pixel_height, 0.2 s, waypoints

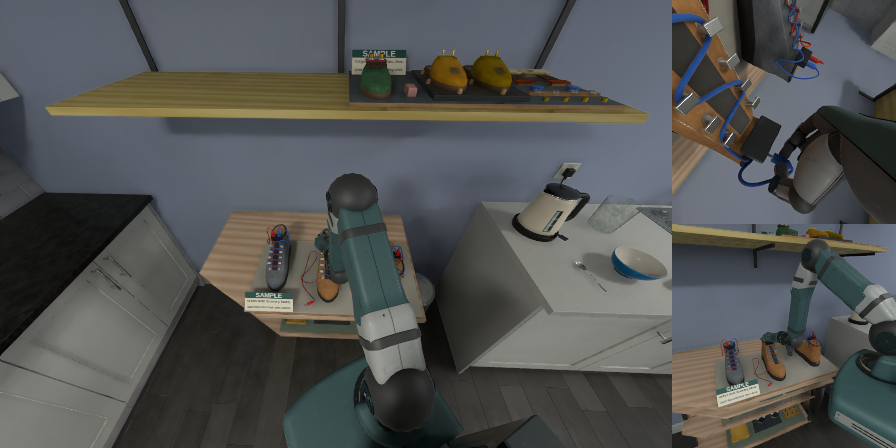R -17 700 668, 37 28 89, -91 -6 40, 1, tips 16 34 107, 19 54 109, 7 46 63. Base. Head -25 44. Camera 900, 0 69 73, 100 0 0

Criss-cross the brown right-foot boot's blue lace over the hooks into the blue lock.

R331236192502501503499t500511494i502488492m500500500 B500500500 E500500
